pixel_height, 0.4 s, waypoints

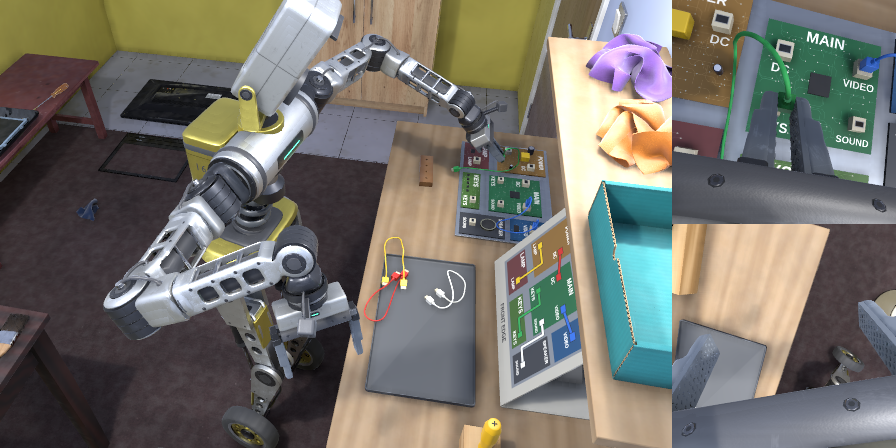R -23 826 523, 18 95 -26, -95 9 -31, 110. L 475 1054 1346, 64 76 -13, -20 0 -98, 12. Base. Camera 1167, 0 70 71, 100 0 0

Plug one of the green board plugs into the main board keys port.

R322356341501500501500 L500163078500500500488 B500500500
